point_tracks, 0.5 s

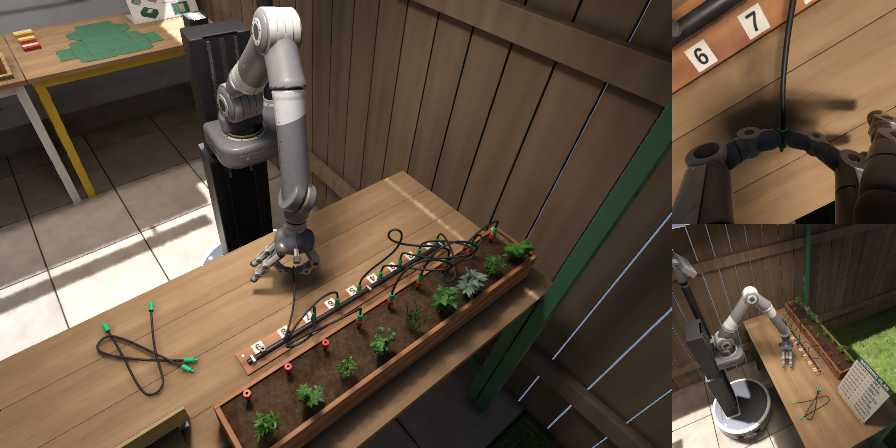R -129 144 1282, -10 77 63, -99 -3 -13, 5, tips 0 -17 158, 30 112 167, 0 11 160, -30 116 165. Base. Camera 1873, 4 -71 -70
0: (293.6, 241.1, 1.207)
1: (296.1, 271.1, 1.284)
2: (287.8, 271.0, 1.280)
3: (0.000, -0.017, 0.158)
4: (0.030, 0.112, 0.167)
5: (0.000, 0.011, 0.160)
6: (-0.030, 0.116, 0.165)
base: (0.000, 0.000, 0.000)

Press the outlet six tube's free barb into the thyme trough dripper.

0: (282.6, 229.0, 1.175)
1: (291.8, 269.4, 1.207)
2: (284.7, 270.5, 1.204)
3: (0.000, -0.006, 0.152)
4: (0.030, 0.107, 0.170)
5: (0.000, -0.005, 0.151)
6: (-0.030, 0.115, 0.164)
